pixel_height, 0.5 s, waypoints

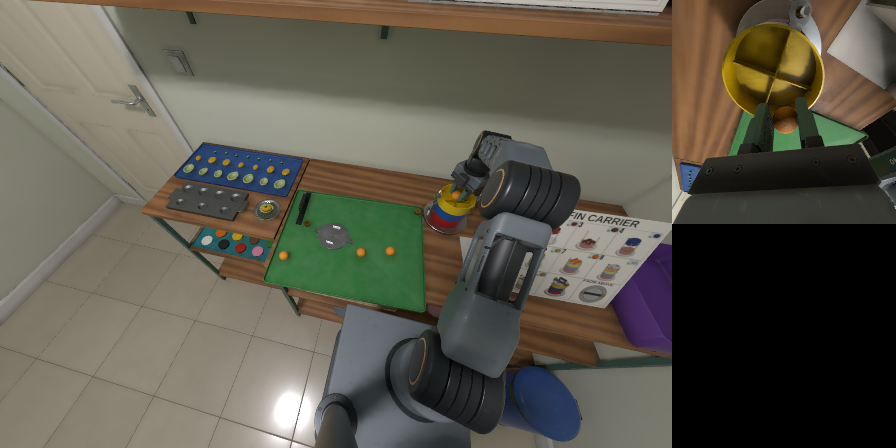R 426 574 527, 0 100 0, 45 0 -89, 30. Base. Head 14 55. Camera 744, 0 82 57, 100 0 0

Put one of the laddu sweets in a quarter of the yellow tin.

R453200127500498500498 B500500500
